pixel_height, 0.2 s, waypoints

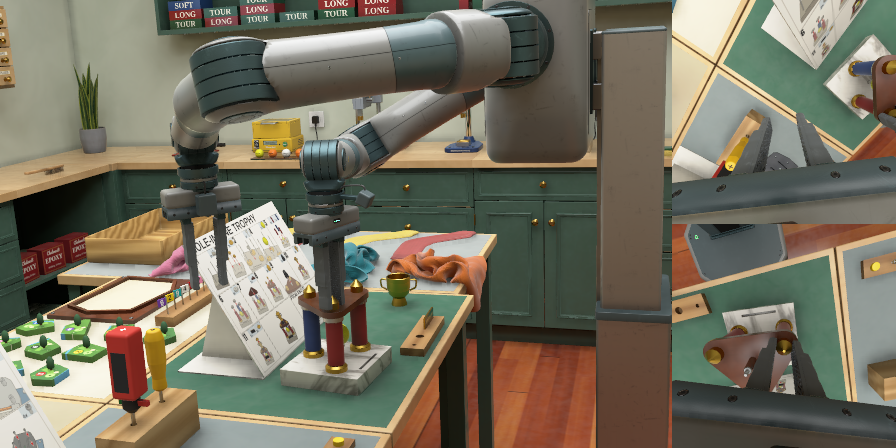R -36 472 1463, 0 100 0, -66 0 -75, 24. L -248 405 1413, 0 100 0, 92 0 40, 39. Base. Camera 642, -1 22 98, 100 6 0

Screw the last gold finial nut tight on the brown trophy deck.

R331300170500567500476 L208279237500500500500 B500500500
